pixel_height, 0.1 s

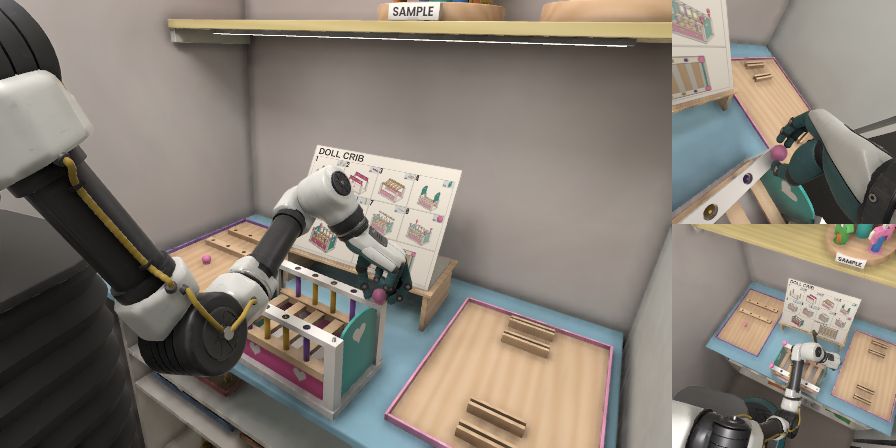R 97 423 659, 0 100 0, 99 0 -14, 28, tips 14 25 124, 24 68 125, 6 68 125, -10 43 56, -22 42 51. Base. Camera 601, 1 40 92, 100 -3 0

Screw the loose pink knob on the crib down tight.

R379292178500440500501t500500500i500501500m500500500r500498505l501499504 B500500500
